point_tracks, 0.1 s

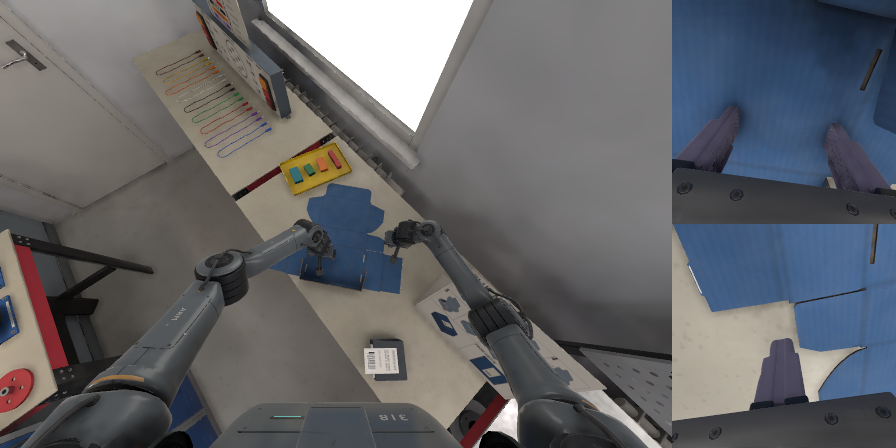R 233 84 953, -4 26 97, -98 -19 1, 0. L -58 133 969, 1 32 95, -98 -18 7, 86. Base. Head 0 69. Camera 967, 0 -36 -93
0: (398.7, 237.3, 0.837)
1: (392.2, 243.2, 0.953)
2: (387.6, 242.3, 0.953)
10: (319.5, 247.7, 0.856)
11: (309.6, 251.5, 0.973)
12: (333.5, 256.0, 0.966)
base: (0.000, 0.000, 0.000)
head: (0.000, 1.200)

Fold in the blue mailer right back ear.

0: (398.6, 237.7, 0.837)
1: (392.3, 243.5, 0.953)
2: (387.6, 242.7, 0.953)
10: (319.4, 249.2, 0.866)
11: (309.9, 252.2, 0.984)
12: (333.5, 256.6, 0.976)
